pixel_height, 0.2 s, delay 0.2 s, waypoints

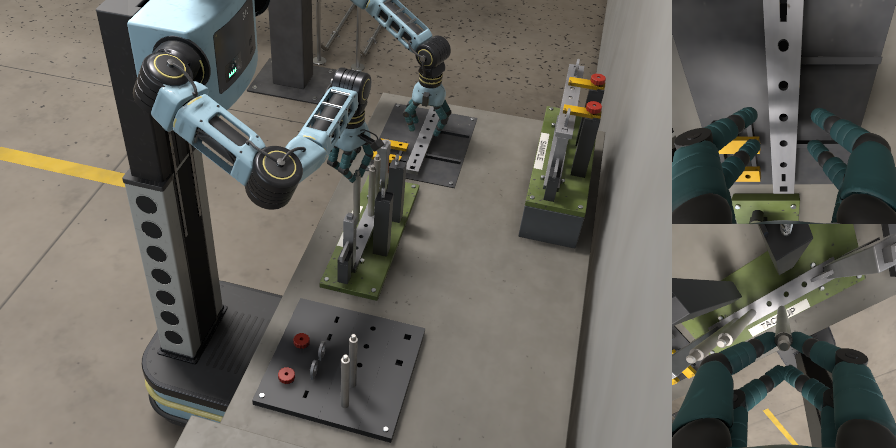R 33 1143 1408, 0 100 -3, -71 -2 -71, 8, tips 19 -12 129, 19 12 130, -19 5 128, -19 -5 128. L 242 1269 1757, 0 100 0, 95 0 -32, 50, tips 18 33 131, 19 -33 131, -19 -33 131, -19 33 131. Base. Camera 1319, 0 68 73, 100 0 0

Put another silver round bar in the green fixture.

R354167170501500499492t500524487i500463474m500469476r500529477 L425124050500500500501t500500500i500500500m500499500r500501500 B500500500
